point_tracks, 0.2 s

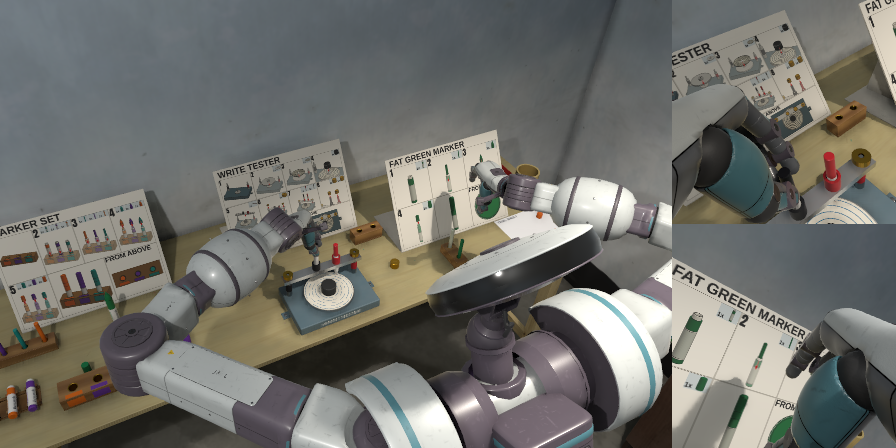R 415 -92 1691, -8 41 91, -12 -91 40, 56, tips 21 5 153, 21 109 154, 9 54 94. L -60 63 1588, 31 63 72, 14 72 -68, 7, tips 21 -44 154, 34 -73 155, 8 -69 153. Base. Camera 1309, 1 -74 -67
0: (489.1, 171.7, 1.582)
1: (478.6, 203.4, 1.676)
2: (473.0, 180.3, 1.706)
3: (0.021, 0.005, 0.153)
4: (0.021, 0.109, 0.154)
5: (0.009, 0.054, 0.094)
10: (297.7, 218.6, 1.502)
11: (313.8, 249.6, 1.578)
12: (312.7, 242.4, 1.597)
13: (0.021, -0.044, 0.154)
14: (0.034, -0.073, 0.155)
15: (0.008, -0.069, 0.153)
base: (0.000, 0.000, 0.000)

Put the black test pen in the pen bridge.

0: (475.6, 175.2, 1.574)
1: (461.2, 207.3, 1.662)
2: (457.6, 189.2, 1.692)
3: (0.021, 0.016, 0.153)
4: (0.021, 0.098, 0.154)
5: (0.009, 0.054, 0.093)
10: (291.8, 212.7, 1.463)
11: (306.3, 244.9, 1.543)
12: (304.6, 235.3, 1.565)
13: (0.022, -0.039, 0.154)
14: (0.034, -0.078, 0.155)
15: (0.008, -0.075, 0.154)
